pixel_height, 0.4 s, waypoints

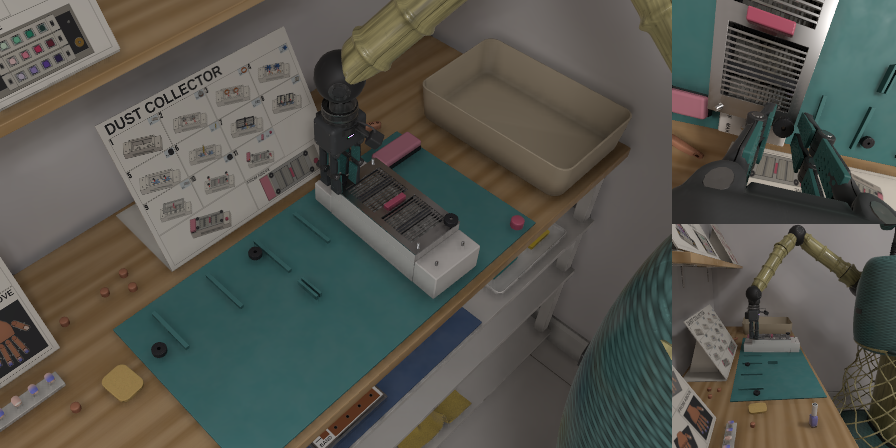R 4 1013 993, 0 100 0, -75 0 -66, 31. Base. Camera 1124, 0 76 65, 100 0 0

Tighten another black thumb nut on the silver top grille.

R339174111500393500500 B500500500
